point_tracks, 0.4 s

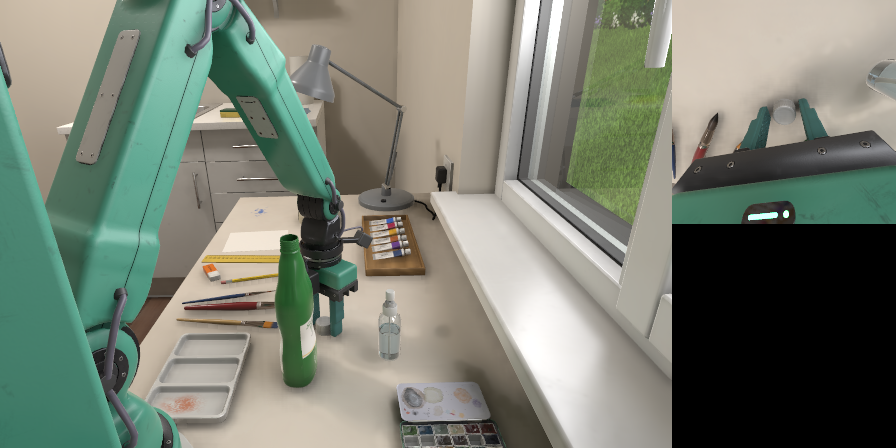R -19 168 745, 3 92 39, 75 23 -62, 41. Camera 461, -4 -92 -39
0: (321.0, 258.7, 0.699)
1: (311.4, 314.6, 0.764)
2: (337.5, 327.9, 0.726)

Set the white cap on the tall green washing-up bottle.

0: (320.7, 258.9, 0.698)
1: (319.7, 318.7, 0.751)
2: (328.6, 323.4, 0.738)
